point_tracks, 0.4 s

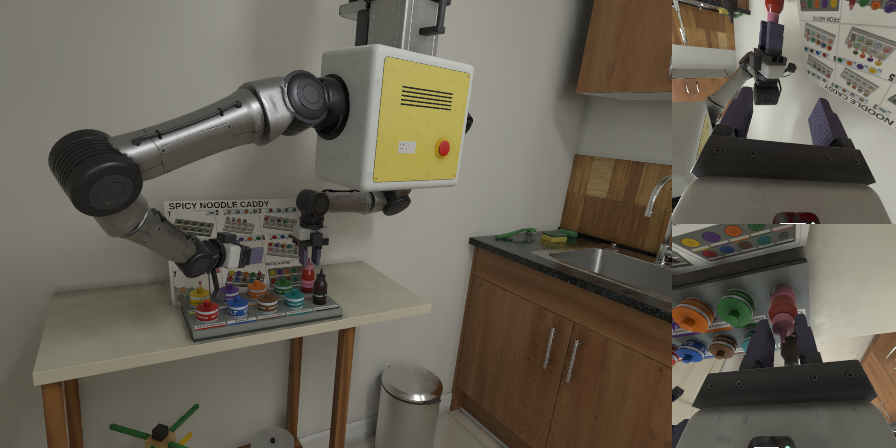R -79 107 1265, -7 97 24, 88 -5 47, 28. L -226 69 1073, 51 0 86, -84 -19 50, 70. Base. Camera 537, 8 -97 -24
0: (310.7, 219.8, 1.237)
1: (300.9, 259.8, 1.254)
2: (315.8, 258.3, 1.277)
10: (208.8, 253.2, 0.970)
11: (232.3, 246.5, 1.096)
12: (258.8, 254.4, 1.051)
base: (0.000, 0.000, 0.000)

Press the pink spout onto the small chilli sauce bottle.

0: (310.5, 219.4, 1.237)
1: (304.1, 259.1, 1.260)
2: (312.3, 258.3, 1.272)
10: (208.8, 253.1, 0.970)
11: (232.3, 246.4, 1.096)
12: (258.7, 254.4, 1.051)
